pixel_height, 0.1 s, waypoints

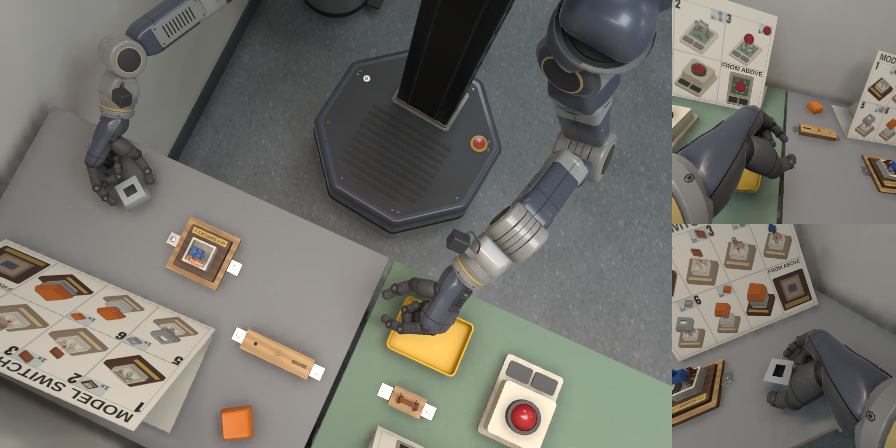R -374 1148 275, 38 64 -66, -87 0 -50, 42, tips 15 8 125, 15 85 125, 6 44 74, -10 40 66, -22 39 59. L 88 1044 55, -76 64 6, 7 0 100, 11, tips 15 -28 124, 15 -65 125, 7 -43 74, -10 -40 66, -21 -39 60. Base. Camera 1171, 0 98 18, 100 0 0

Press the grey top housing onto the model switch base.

R128188022500500500496t501505500i500495500m500500500r500500500l501500499 L388306126500501500499t500500500i500500500m500500500r500500500l501500499
